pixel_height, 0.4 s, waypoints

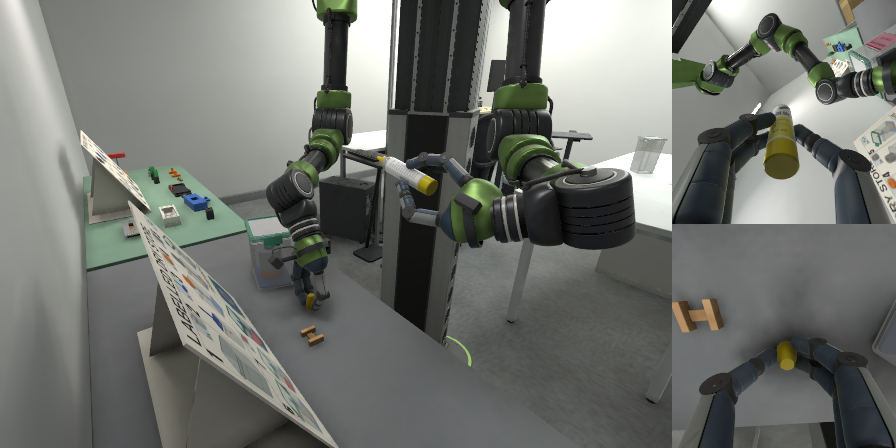R -55 438 616, 0 100 0, -57 0 82, 14, tips 0 -15 144, 12 16 146, -12 16 146. L 115 146 525, -59 -21 78, -61 75 -26, 16, tips 0 16 144, 12 -17 146, -12 -15 146. Base. Camera 457, 0 39 92, 100 1 0

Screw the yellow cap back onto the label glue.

R310295029500500500486t500521490i500482493m500482493 L410177311500500500485t500480491i500517493m500514494 B500500500
